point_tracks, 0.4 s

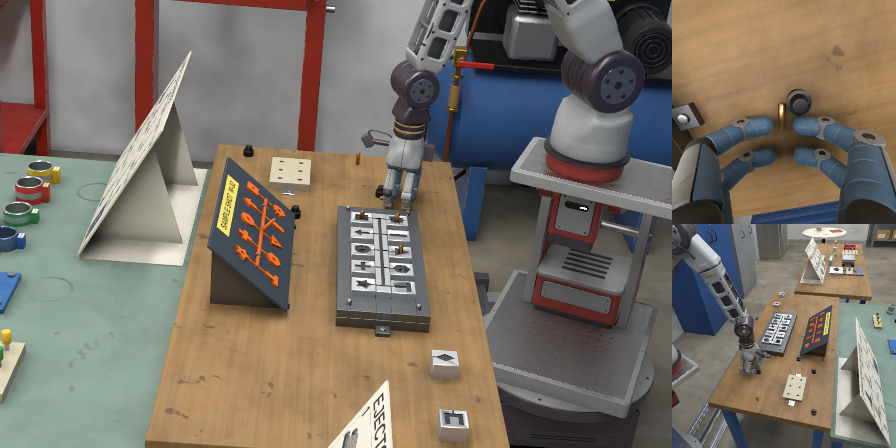R 126 -39 2211, -9 89 46, 24 -43 87, 19, tips 18 -17 131, 18 17 130, -18 17 130, -18 -17 130. Base. Camera 967, 8 -88 -46
0: (405.8, 147.3, 2.156)
1: (396.9, 207.1, 2.194)
2: (400.6, 199.1, 2.227)
3: (0.018, -0.017, 0.131)
4: (0.018, 0.017, 0.130)
5: (-0.018, 0.017, 0.130)
6: (-0.018, -0.017, 0.130)
base: (0.000, 0.000, 0.000)

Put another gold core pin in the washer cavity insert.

0: (405.9, 147.3, 2.156)
1: (397.5, 206.0, 2.198)
2: (400.2, 200.1, 2.223)
3: (0.018, -0.013, 0.131)
4: (0.018, 0.012, 0.130)
5: (-0.018, 0.013, 0.130)
6: (-0.018, -0.012, 0.131)
